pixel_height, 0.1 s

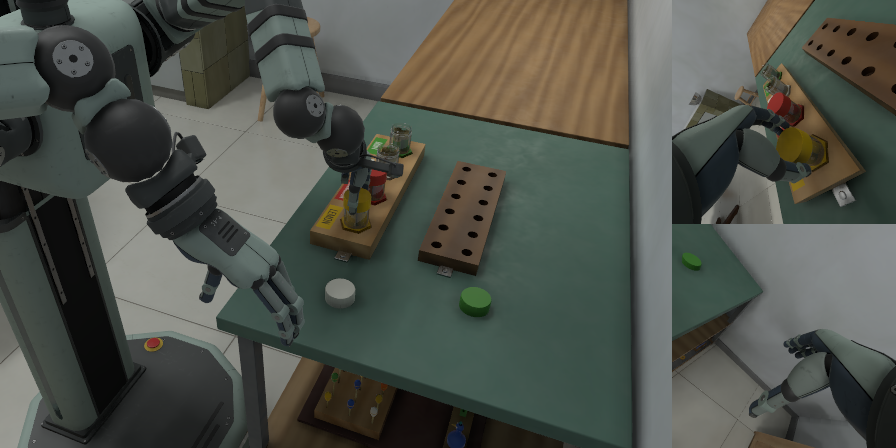R -75 435 425, 0 100 0, 93 0 -36, 81, tips 13 -10 103, 18 89 104, 3 90 105, -11 90 102. L 51 579 829, 1 100 1, -22 1 -98, 55, tips 13 -5 104, 20 -73 105, 5 -73 105, -8 -34 55. Base. Camera 667, 2 61 79, 100 -3 0

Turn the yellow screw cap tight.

R250307231 L356195088499500501494t500495500i500503500m500504500r500500500 B500500500
